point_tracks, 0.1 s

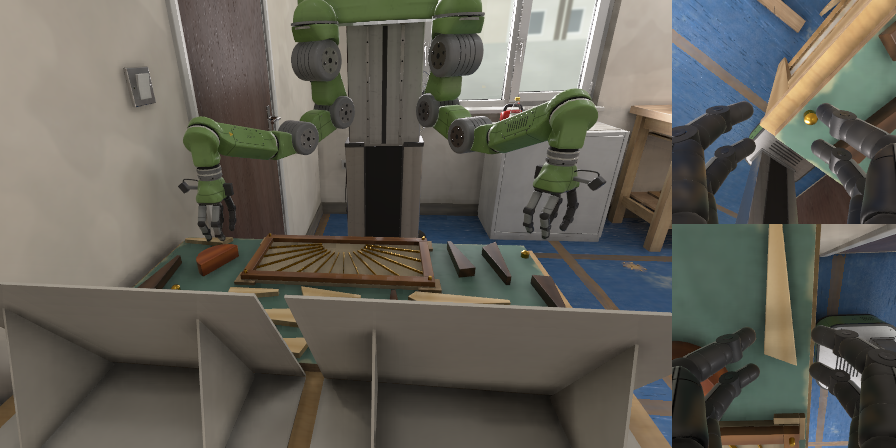R -311 19 1009, 4 91 41, 14 -41 90, 46, tips 18 -31 147, 18 31 146, -18 31 146, -18 -31 146. L 486 5 863, 4 91 41, -85 24 -47, 53, tips 18 35 146, 18 -34 146, -18 -34 146, -18 34 147. Base. Camera 472, -4 -91 -41
0: (211.5, 187.6, 0.960)
1: (214.1, 235.4, 0.980)
2: (224.3, 224.8, 1.039)
3: (0.018, -0.031, 0.147)
4: (0.018, 0.031, 0.146)
5: (-0.018, 0.031, 0.146)
6: (-0.018, -0.031, 0.146)
10: (557.0, 174.8, 0.814)
11: (536.9, 229.1, 0.846)
12: (555.4, 221.4, 0.880)
13: (0.018, 0.035, 0.146)
14: (0.018, -0.034, 0.146)
15: (-0.018, -0.034, 0.146)
16: (-0.018, 0.034, 0.147)
base: (0.000, 0.000, 0.000)

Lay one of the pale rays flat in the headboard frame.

0: (208.9, 177.8, 0.949)
1: (211.6, 226.3, 0.969)
2: (222.0, 216.1, 1.028)
4: (0.018, 0.032, 0.147)
5: (-0.018, 0.032, 0.147)
10: (557.0, 175.0, 0.814)
11: (536.8, 229.4, 0.845)
12: (555.5, 221.6, 0.880)
14: (0.018, -0.035, 0.147)
15: (-0.018, -0.035, 0.147)
